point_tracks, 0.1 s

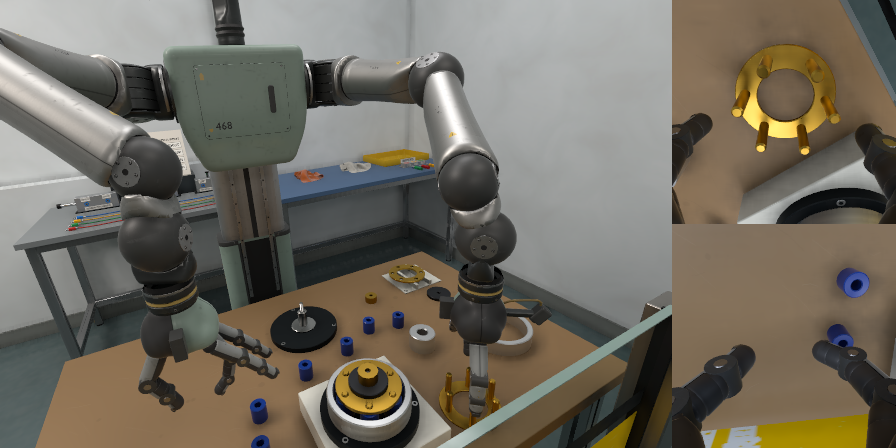R -193 235 480, 7 93 35, 92 -19 33, 40, tips 0 -30 145, 23 102 129, 0 28 147, -23 102 129. L 216 236 543, 6 94 35, -26 35 -90, 102, tips 0 61 145, 23 -100 131, 0 -59 147, -23 -100 131. Base. Camera 494, -6 -93 -36
0: (178.0, 319.0, 0.438)
1: (174.4, 398.1, 0.470)
2: (219.4, 383.0, 0.490)
3: (0.000, -0.030, 0.145)
4: (0.023, 0.102, 0.129)
5: (0.000, 0.028, 0.147)
6: (-0.023, 0.102, 0.129)
10: (476.9, 307.3, 0.501)
11: (475.1, 403.3, 0.488)
12: (467.2, 345.7, 0.598)
13: (0.000, 0.061, 0.145)
14: (0.023, -0.100, 0.131)
15: (0.000, -0.059, 0.147)
16: (-0.023, -0.100, 0.131)
base: (0.000, 0.000, 0.000)

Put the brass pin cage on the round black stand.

0: (178.1, 319.1, 0.438)
1: (174.4, 398.3, 0.470)
2: (219.4, 383.2, 0.490)
4: (0.023, 0.103, 0.129)
5: (0.000, 0.028, 0.146)
6: (-0.023, 0.103, 0.129)
10: (476.9, 316.1, 0.506)
11: (475.3, 411.5, 0.492)
12: (467.4, 353.0, 0.602)
13: (0.000, 0.060, 0.145)
14: (0.023, -0.103, 0.129)
16: (-0.023, -0.103, 0.129)
